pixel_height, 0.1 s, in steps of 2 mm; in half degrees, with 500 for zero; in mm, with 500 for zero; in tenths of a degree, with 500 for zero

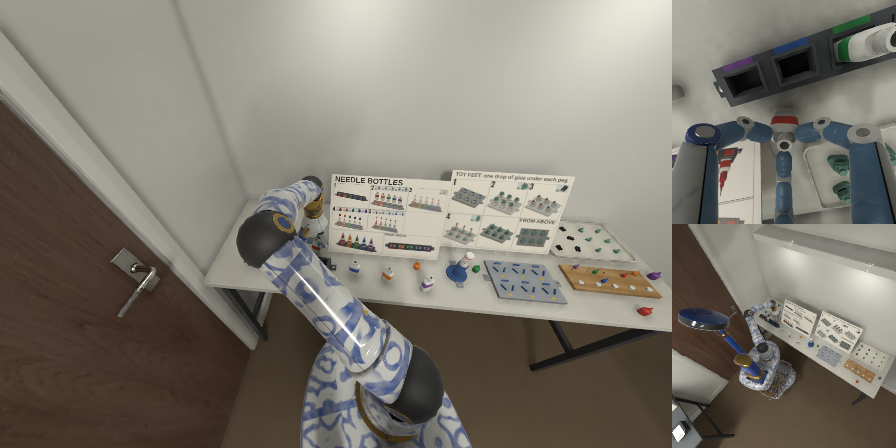R -74 664 530, 0 100 -2, -60 1 80, 28, tips 0 -22 132, 19 11 132, -19 11 133. Base. Camera 1508, 0 73 69, 100 0 0

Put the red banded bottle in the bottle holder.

R315241422500500500499t500500500i500500500m500500500 B500500500
